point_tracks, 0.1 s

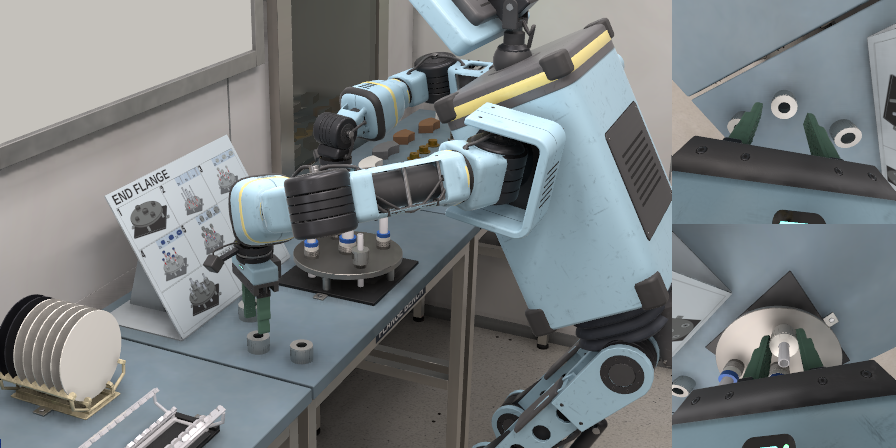R 0 -1 2203, 1 93 37, 79 -23 57, 34. L -143 170 1839, 1 93 37, -43 -34 84, 59. Base. Camera 908, -1 -93 -37
0: (334.6, 169.8, 2.159)
1: (325.0, 225.4, 2.187)
2: (344.9, 219.7, 2.218)
10: (253.2, 256.6, 1.794)
11: (248.0, 308.6, 1.872)
12: (263.8, 326.7, 1.806)
base: (0.000, 0.000, 0.000)

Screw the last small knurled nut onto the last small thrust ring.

0: (334.4, 170.6, 2.159)
1: (324.4, 224.0, 2.200)
2: (344.7, 222.7, 2.207)
10: (252.9, 256.7, 1.794)
11: (247.8, 308.8, 1.872)
12: (263.6, 326.8, 1.806)
